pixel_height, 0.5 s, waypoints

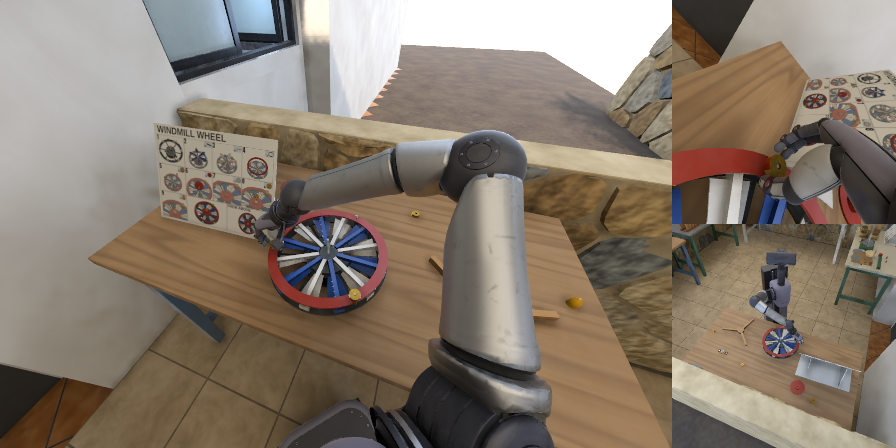R -164 451 366, 1 100 -1, -90 1 43, 30, tips 13 18 104, 20 61 105, 6 61 105, -8 34 55. Base. Head -26 46. Camera 540, 0 72 70, 100 0 0

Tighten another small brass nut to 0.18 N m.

R272242090500379500500t500500500i500500500m500500500r500500500 B500500500 E500500
